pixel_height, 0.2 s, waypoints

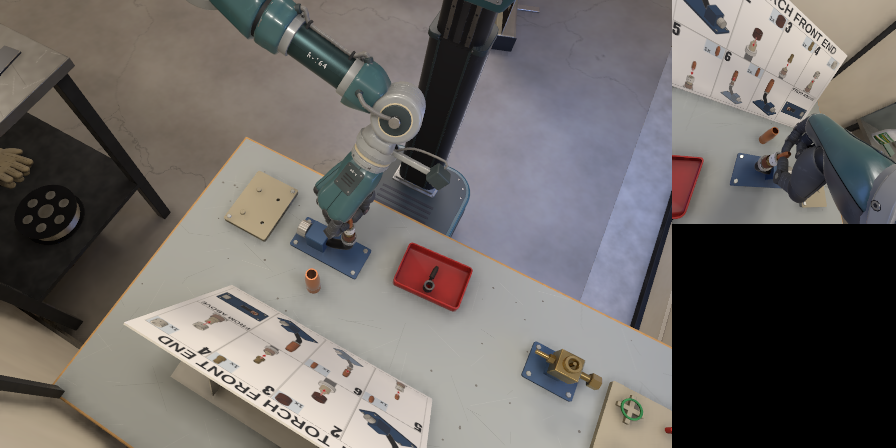R 15 711 325, 0 100 0, -75 0 -66, 0, tips 18 35 106, 19 55 108, 6 45 63, -10 43 56, -22 42 51. Camera 863, 0 91 42, 100 1 0

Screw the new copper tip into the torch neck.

R347223152501576501499t501506497i501494496m500500501r500500500l501499501
